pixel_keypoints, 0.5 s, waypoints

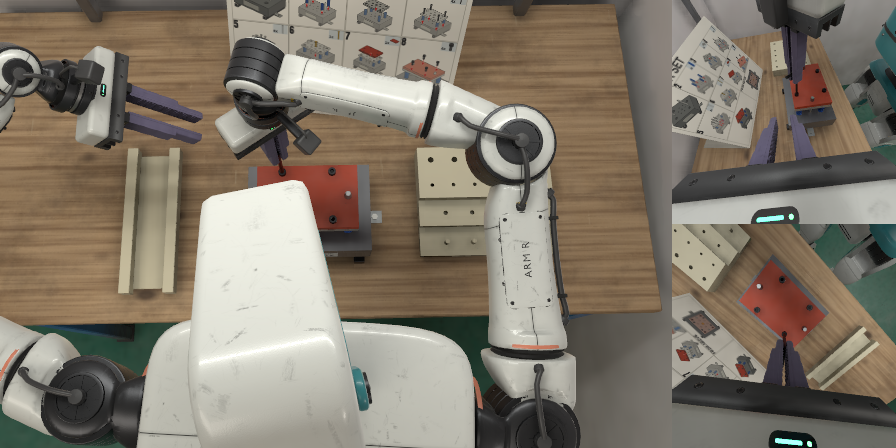R -93 -110 932, 0 25 97, -82 56 -14, 5. L -224 -151 923, 70 16 69, 2 97 -25, 24. Base. Camera 1104, 1 -25 -97

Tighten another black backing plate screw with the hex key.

R434347502448393500435395503 L282319500355373500356334500 B500500500
